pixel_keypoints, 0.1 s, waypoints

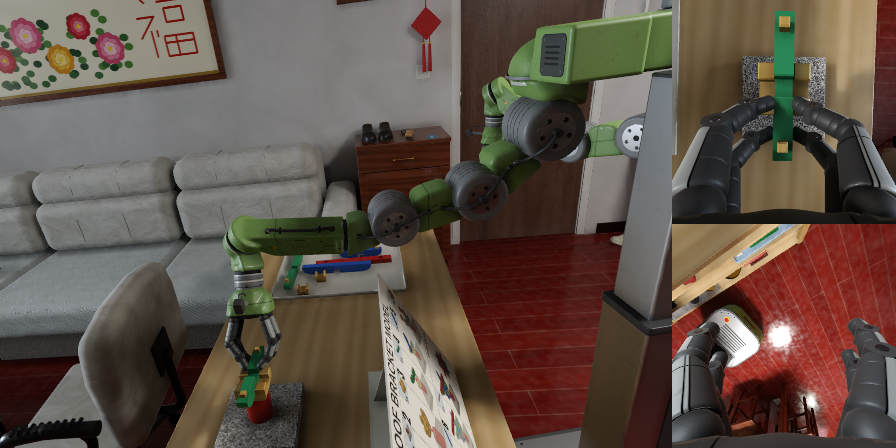R 527 -184 1400, 8 91 41, 50 -39 78, 126, tips 18 -74 147, 18 74 147, -18 74 147, -18 -74 147. L -166 280 843, 9 99 -6, -99 9 9, 15, tips 18 14 147, 18 -16 147, -18 -16 146, -18 15 146. Base. Camera 705, -12 -91 -40

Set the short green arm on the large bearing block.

R656365500648427500657409500 L414614500409703500429701500t500503500i500497500m500497500r500503500 B499500500
